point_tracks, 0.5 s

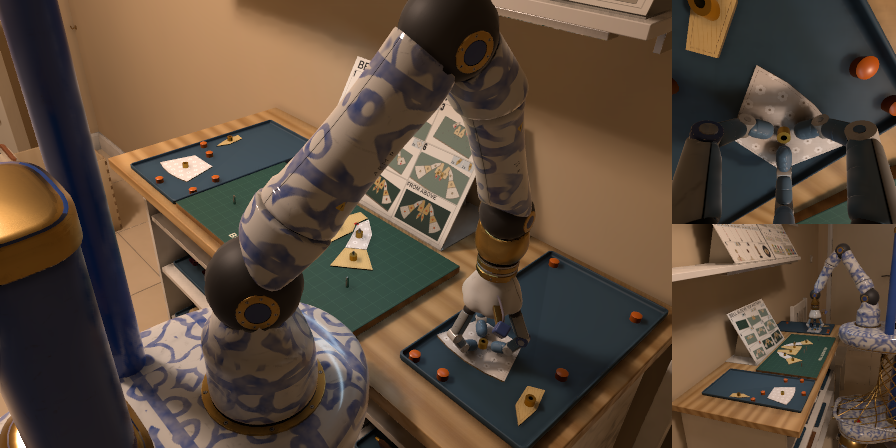R 237 194 947, 0 84 55, -82 -31 48, 26, tips 0 -21 133, 18 10 133, -18 10 132. Base. Camera 693, 0 -83 -55
0: (492.2, 285.5, 0.881)
1: (495.2, 349.2, 0.936)
2: (468.5, 337.5, 0.958)
3: (0.000, -0.021, 0.133)
4: (0.018, 0.010, 0.133)
5: (-0.018, 0.010, 0.132)
base: (0.000, 0.000, 0.000)

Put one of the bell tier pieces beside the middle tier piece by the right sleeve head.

0: (491.9, 286.4, 0.882)
1: (491.9, 348.6, 0.939)
2: (471.2, 339.6, 0.957)
3: (0.000, -0.015, 0.133)
4: (0.014, 0.008, 0.133)
5: (-0.014, 0.008, 0.132)
